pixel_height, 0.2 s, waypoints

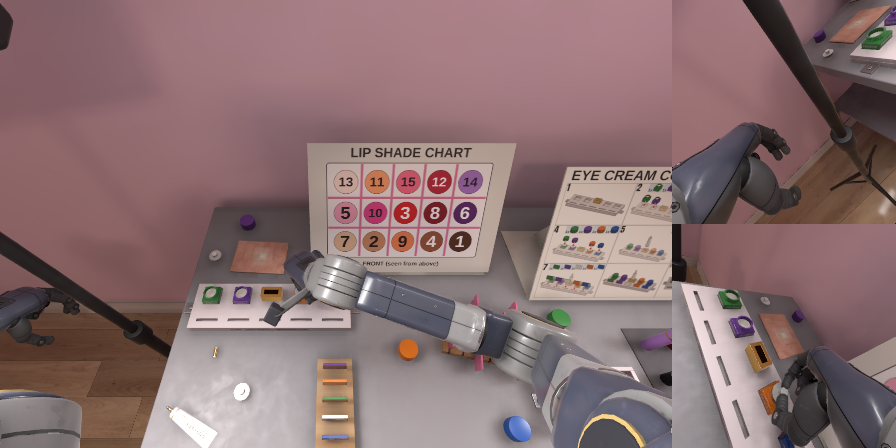R -71 619 291, 0 100 0, -57 0 82, 2, tips 18 34 106, 19 57 108, 7 44 65, -10 41 58, -21 41 52. L -556 619 218, 0 100 0, -20 0 -98, 45, tips 15 -17 124, 24 -77 126, 6 -77 125, -10 -41 66, -21 -39 59. Base. Head 0 53. Camera 662, 0 80 60, 100 0 0

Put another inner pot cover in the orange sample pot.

R302290039500499500498t500502499i501497498m500500501r500500500l501499501 L058323043500500500501t500500500m500501500l500499499 B500500500
